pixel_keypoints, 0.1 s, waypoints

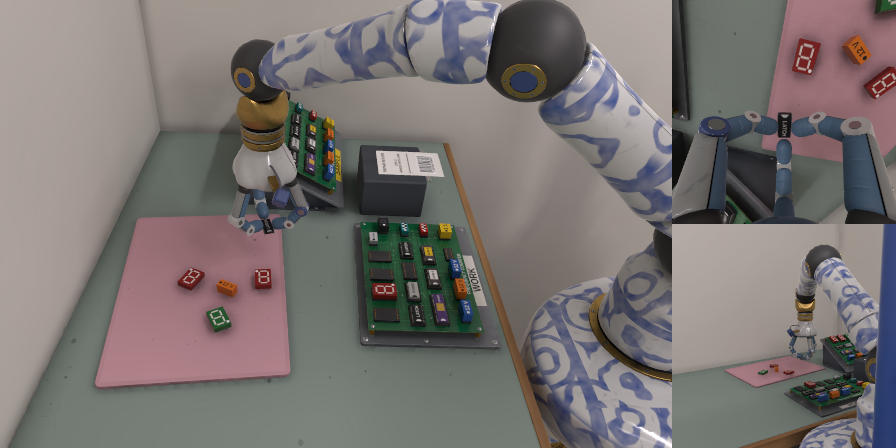R -107 2 842, -5 78 63, -98 -15 11, 19, tips 0 -16 134, 14 10 131, -17 10 133. Base. Camera 594, 6 -77 -63

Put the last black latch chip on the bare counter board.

R485390458490496461474490462t500503498i498497498m499500500 B500500500
